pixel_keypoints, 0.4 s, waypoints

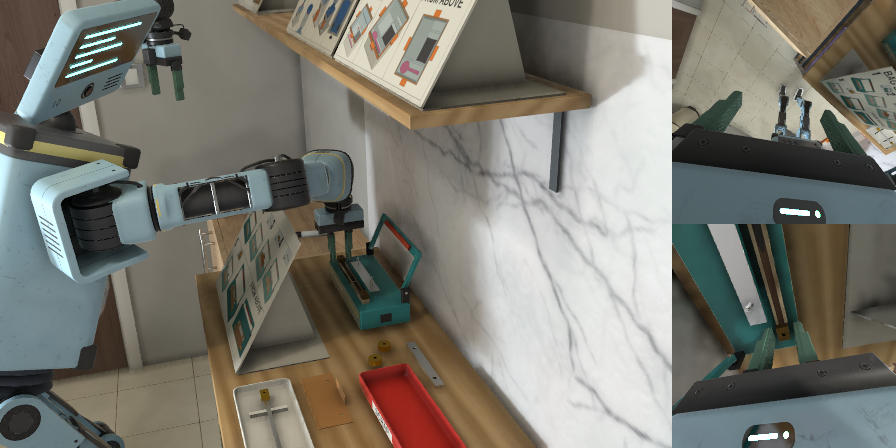R 12 76 1721, 5 93 38, -97 14 -22, 28. L -425 -331 1781, 5 92 38, 67 25 -70, 110. Base. Camera 799, -5 -92 -38

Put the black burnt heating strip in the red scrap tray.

R501477500508544498499546502 L325231500 B500500500
